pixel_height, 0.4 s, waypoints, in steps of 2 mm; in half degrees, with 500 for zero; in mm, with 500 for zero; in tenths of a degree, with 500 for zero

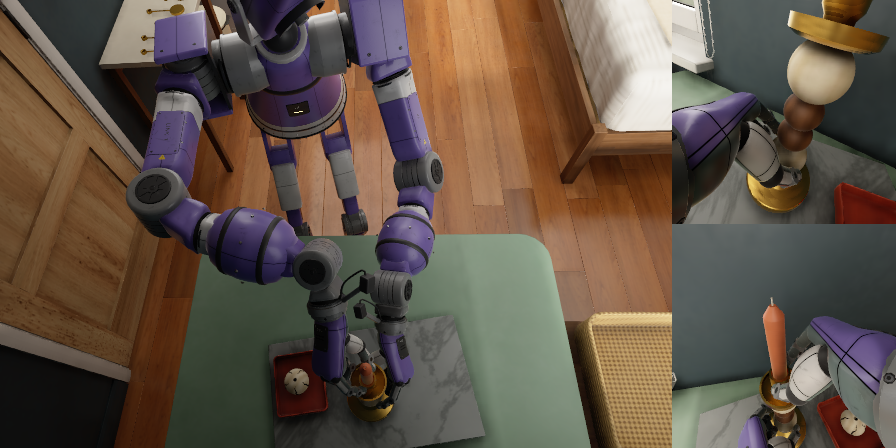R -23 789 122, 51 82 -25, -45 1 -89, 12, tips 14 29 124, 16 66 125, 6 44 65, -10 41 57. L -15 964 122, -55 70 -46, -64 1 77, 29, tips 16 -16 124, 16 -76 125, 6 -45 63, -10 -43 55. Base. Camera 1828, -8 88 47, 100 9 0

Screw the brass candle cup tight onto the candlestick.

R366377519499583501488t503514497i501487497m500501497r500501498 L371390428501500500485t499474494i502526493m500500500r500501501
